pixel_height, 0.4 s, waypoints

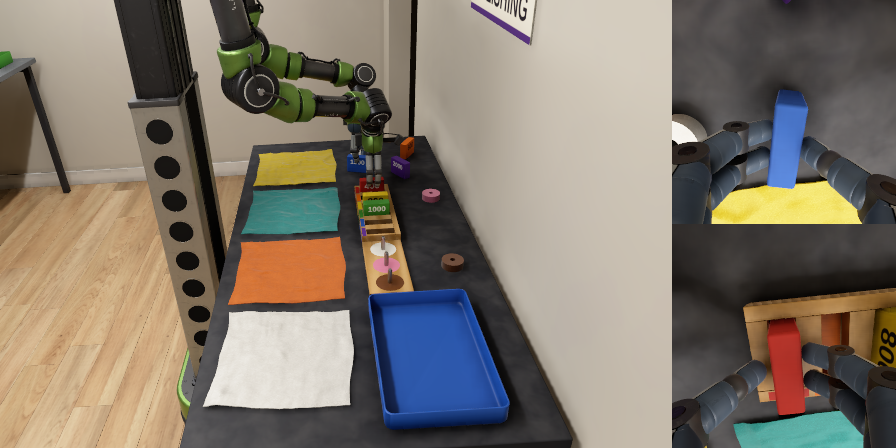R 72 676 1400, -1 100 -4, 3 -4 -100, 27, tips 0 -22 146, 12 21 146, -12 22 146. L 37 685 1585, 0 100 0, -26 0 -97, 17, tips 0 19 145, 12 -15 146, -12 -16 146. Base. Camera 737, -2 50 86, 100 5 0

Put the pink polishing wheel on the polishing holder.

R379164101500500500504t500495500i500504500m500504500 L357155052501499500485t500489497i500510496m500510496 B500500500
